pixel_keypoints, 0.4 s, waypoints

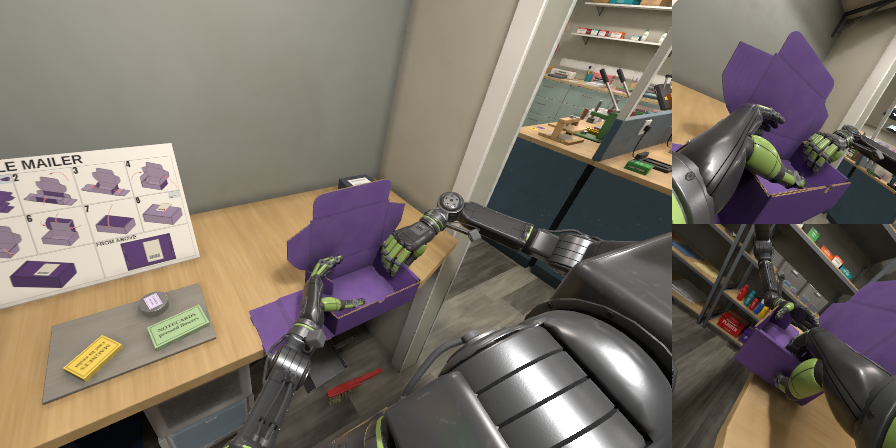R 158 121 810, -42 85 31, -69 -8 -72, 16, tips 16 35 122, 22 66 125, 4 65 125, -12 64 122, -27 64 109. L 28 128 708, 80 -21 57, 45 83 -32, 92, tips 15 7 124, 21 -100 125, 4 -100 125, -13 -101 122, -21 -91 107. Base. Camera 1454, 10 -81 -58

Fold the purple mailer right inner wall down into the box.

R573516473560571495553575505t500498500i500504500m500504500r500504500l500505500 L466614505523619503499554505t500500500i500500500m500500500r500500500l493502502 B500500500
